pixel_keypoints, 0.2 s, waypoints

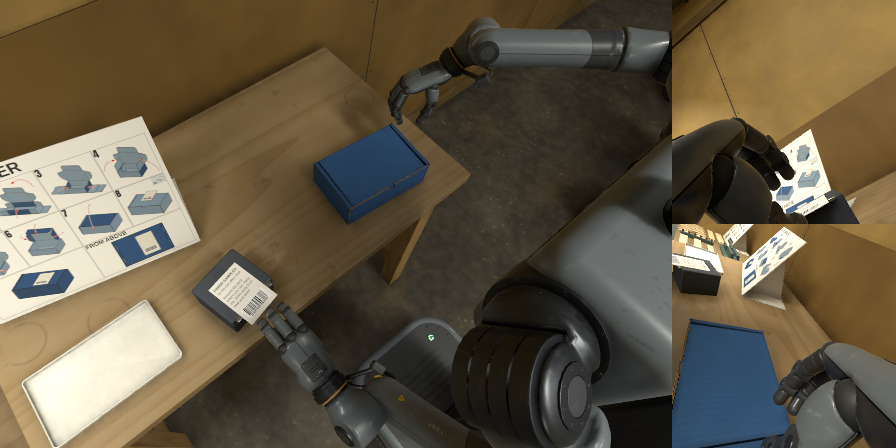R 172 -249 992, -12 64 76, -99 -6 -11, 31, tips 17 23 124, 26 70 125, 6 71 125, -15 71 121. L -98 178 797, -57 -39 72, 35 67 65, 33, tips 17 -22 124, 26 -71 124, 6 -72 124, -15 -72 121. Base. Camera 1694, 5 -47 -88

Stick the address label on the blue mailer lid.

R586270501584341501561338500t500500500i500500500m500499500r500500500 L480698502451650499440630504t500499500i500500500m500500500r499499500 B500500500
